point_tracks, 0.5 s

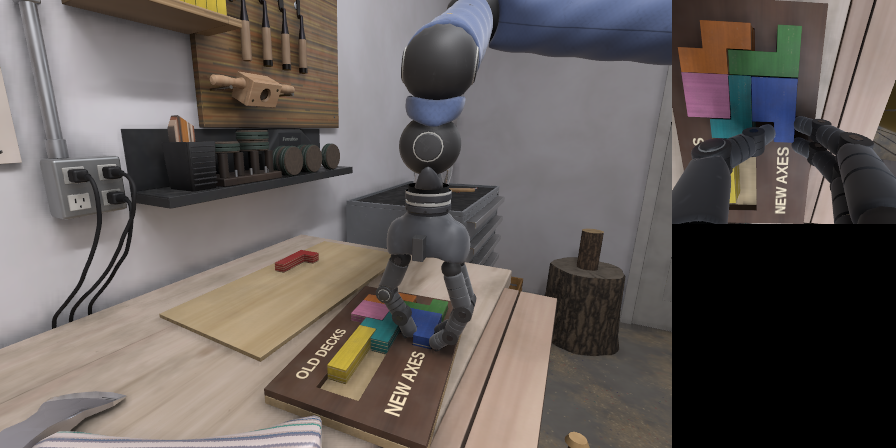R 130 153 534, 4 96 26, 89 9 -45, 22, tips 0 -23 177, 15 22 178, -15 22 178. Camera 329, -2 -97 -24
0: (425.5, 249.7, 0.503)
1: (409.3, 323.5, 0.544)
2: (437.6, 329.6, 0.525)
3: (0.000, -0.023, 0.177)
4: (0.015, 0.022, 0.178)
5: (-0.015, 0.022, 0.178)

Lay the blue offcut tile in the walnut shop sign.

0: (425.2, 250.4, 0.503)
1: (407.3, 323.8, 0.545)
2: (439.2, 330.7, 0.524)
3: (0.000, -0.026, 0.177)
4: (0.015, 0.025, 0.178)
5: (-0.015, 0.025, 0.178)
